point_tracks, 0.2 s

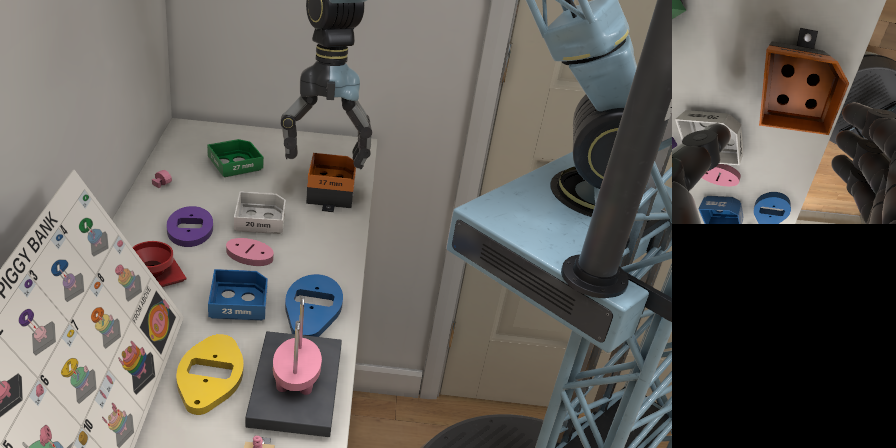R -21 -144 1545, -7 90 42, 100 5 6, 107, tips 0 -66 175, 30 65 178, 0 64 178, -30 65 178. Camera 866, 7 -82 -56
0: (328.4, 89.7, 1.494)
1: (291.9, 147.7, 1.541)
2: (356.8, 151.2, 1.548)
3: (0.000, -0.066, 0.175)
4: (0.030, 0.065, 0.178)
5: (0.000, 0.064, 0.178)
6: (-0.030, 0.065, 0.178)

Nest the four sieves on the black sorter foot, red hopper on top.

0: (308.0, 91.3, 1.457)
1: (271.7, 149.7, 1.510)
2: (338.8, 153.0, 1.516)
3: (0.000, -0.067, 0.175)
5: (0.000, 0.065, 0.178)
